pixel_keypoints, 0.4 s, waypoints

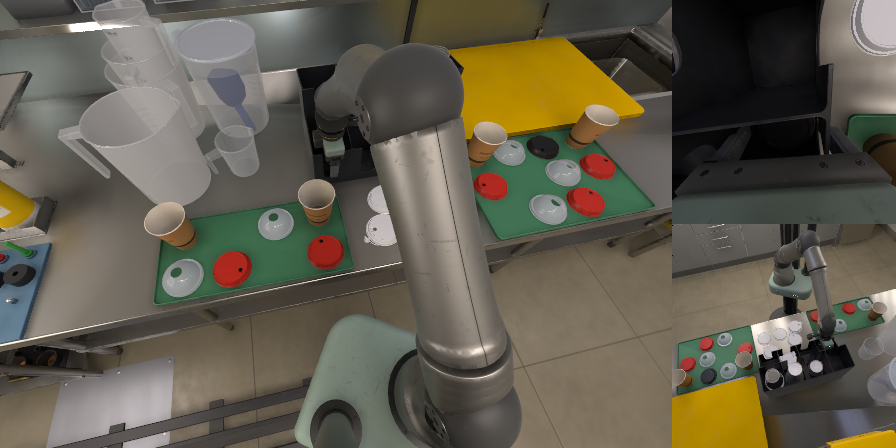R -16 -192 809, -4 30 95, 20 94 -29, 97. Base. Head 20 60. Camera 672, 0 -50 -87

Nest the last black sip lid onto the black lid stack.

R494347451 B500500500
